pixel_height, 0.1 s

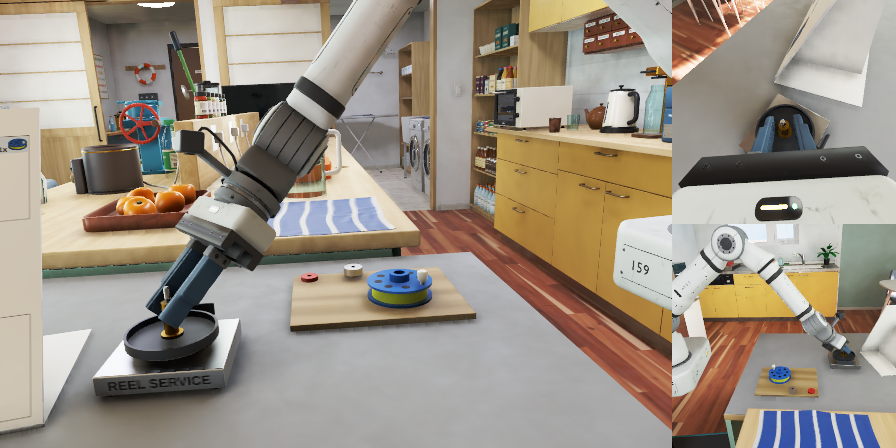R -178 190 451, -56 68 -47, -64 0 77, 27. Base. Camera 255, -1 24 97, 100 5 0

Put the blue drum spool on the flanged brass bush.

R166297075500500500500 B500500500
